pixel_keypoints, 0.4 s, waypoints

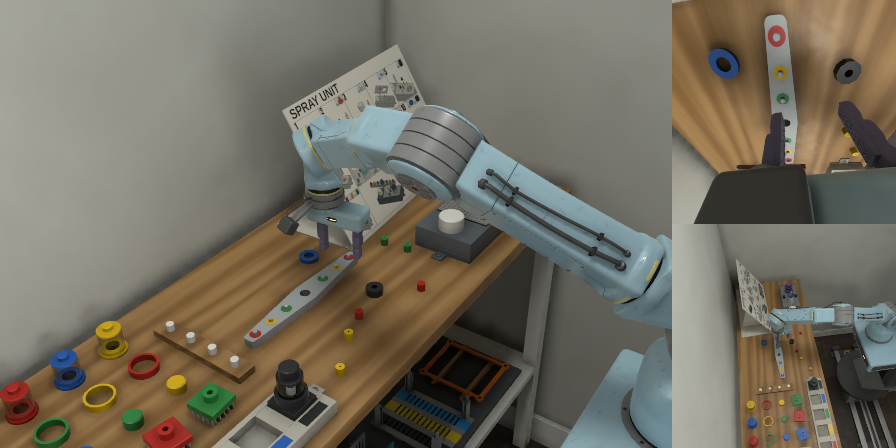R -16 35 1306, 4 84 54, 88 23 -42, 55. Base. Camera 807, -4 -85 -53

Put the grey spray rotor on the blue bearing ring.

R453479489442555492475576487 B500500500
